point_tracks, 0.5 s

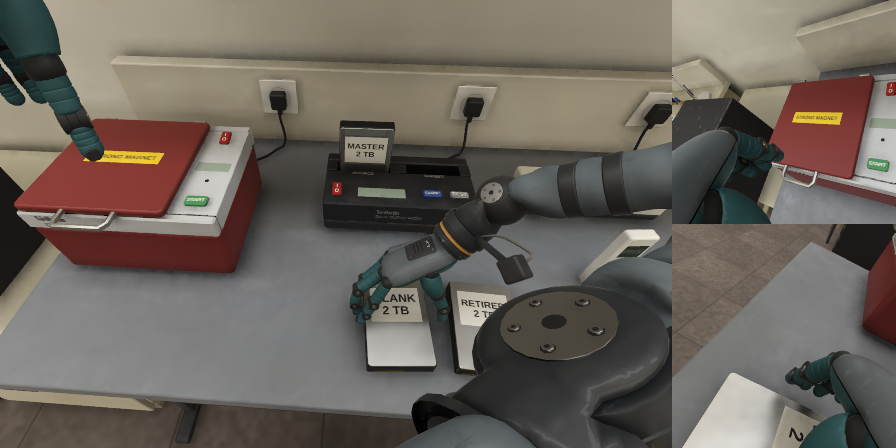R 98 139 517, -2 83 55, -100 -2 -1, 96, tips 15 -17 120, 21 107 123, 4 111 123, -13 112 119, -27 106 101. L -219 -92 276, 0 65 76, 66 57 -49, 96, tips 15 12 123, 21 -106 124, 4 -106 125, -13 -107 122, -28 -104 102. Camera 1334, 0 -65 -76
0: (410.6, 252.3, 0.451)
1: (437.0, 314.8, 0.518)
2: (361.1, 313.4, 0.517)
3: (0.015, -0.017, 0.120)
4: (0.021, 0.107, 0.123)
5: (0.004, 0.111, 0.123)
6: (-0.013, 0.112, 0.119)
7: (-0.027, 0.106, 0.101)
10: (-67.7, -88.5, 0.185)
11: (86.9, 142.7, 0.248)
12: (47.8, 84.0, 0.304)
13: (0.015, 0.012, 0.123)
14: (0.021, -0.106, 0.124)
15: (0.004, -0.106, 0.125)
16: (-0.013, -0.107, 0.122)
17: (-0.028, -0.104, 0.102)

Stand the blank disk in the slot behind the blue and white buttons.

0: (404.9, 264.4, 0.474)
1: (431.6, 322.3, 0.541)
2: (358.8, 321.4, 0.540)
4: (0.021, 0.111, 0.121)
7: (-0.028, 0.109, 0.099)
10: (-66.9, -88.1, 0.185)
11: (87.4, 142.6, 0.248)
12: (48.2, 83.9, 0.305)
